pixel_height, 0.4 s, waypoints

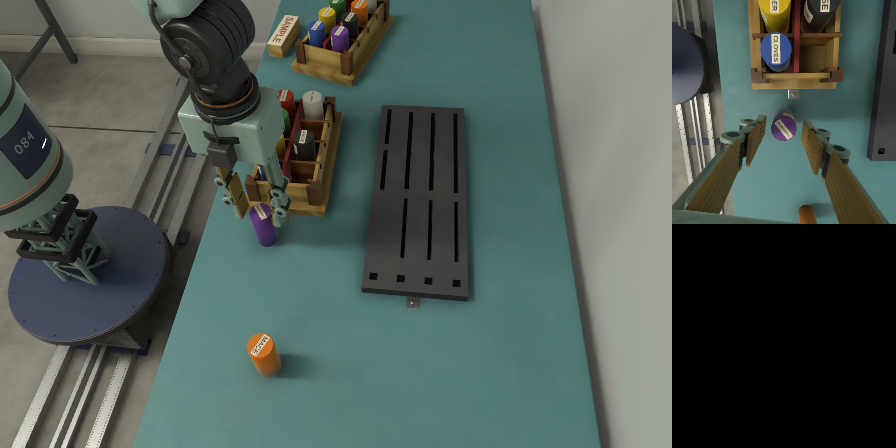R -170 696 530, 0 100 0, 96 0 -28, 59. Camera 775, -4 82 58, 100 5 0

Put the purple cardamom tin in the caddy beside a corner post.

R259211066500500500501
